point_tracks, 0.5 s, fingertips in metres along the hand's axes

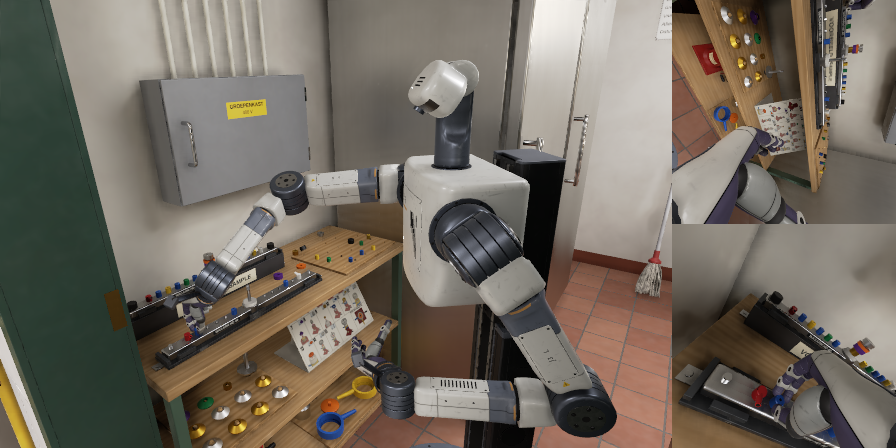R -370 277 1075, -4 91 42, -69 -33 65, 7, tips 15 35 124, 24 57 125, 7 56 125, -10 43 56, -22 42 51. L 90 276 1014, 22 -57 79, 63 -53 -56, 96, tips 15 12 123, 21 -106 124, 4 -106 125, -13 -107 122, -28 -104 102. Base. Camera 662, -4 -94 -34
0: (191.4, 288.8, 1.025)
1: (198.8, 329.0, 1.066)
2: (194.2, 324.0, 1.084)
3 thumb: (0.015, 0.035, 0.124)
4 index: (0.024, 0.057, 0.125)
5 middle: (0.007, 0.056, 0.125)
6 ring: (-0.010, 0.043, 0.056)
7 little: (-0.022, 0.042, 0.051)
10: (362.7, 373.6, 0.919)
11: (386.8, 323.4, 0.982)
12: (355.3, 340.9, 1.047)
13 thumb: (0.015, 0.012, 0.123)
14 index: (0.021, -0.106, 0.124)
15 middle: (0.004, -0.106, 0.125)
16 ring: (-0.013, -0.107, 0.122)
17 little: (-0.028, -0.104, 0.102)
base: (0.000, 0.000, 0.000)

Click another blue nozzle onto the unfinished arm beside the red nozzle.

0: (192.2, 291.4, 1.032)
1: (198.9, 330.5, 1.075)
2: (195.4, 326.8, 1.088)
3 thumb: (0.020, 0.058, 0.115)
4 index: (0.021, 0.046, 0.121)
5 middle: (0.006, 0.047, 0.120)
7 little: (-0.021, 0.041, 0.051)
10: (362.6, 373.6, 0.919)
11: (386.7, 323.3, 0.982)
12: (355.2, 340.9, 1.047)
